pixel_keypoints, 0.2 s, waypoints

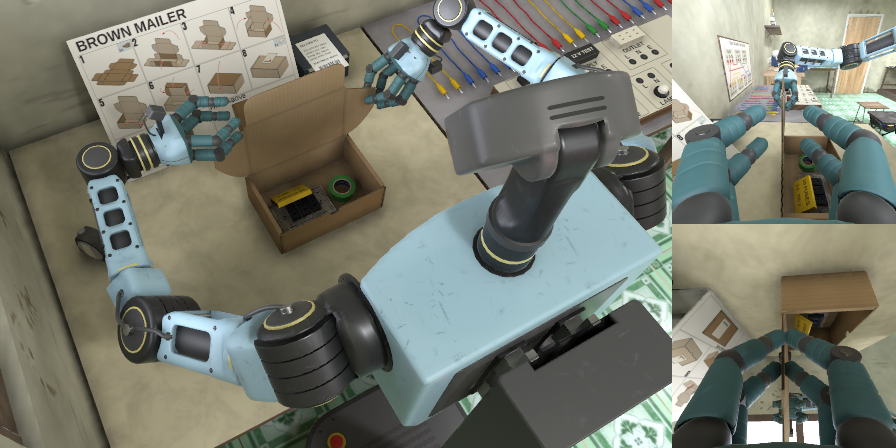R 76 -249 1240, -63 63 45, 44 77 -46, 0, tips 18 -5 131, 19 8 130, -19 6 131, -19 -9 131. L -186 -178 1076, 87 -41 28, 49 76 -43, 34, tips 19 25 131, 19 -25 131, -19 -25 131, -19 25 131. Base. Camera 1098, 3 -51 -86

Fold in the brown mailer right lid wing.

R579244501t500503499i500496498m500495498r500505498 L340371508410347509399321506t500495500i500505500m500505500r500495500 B500500500
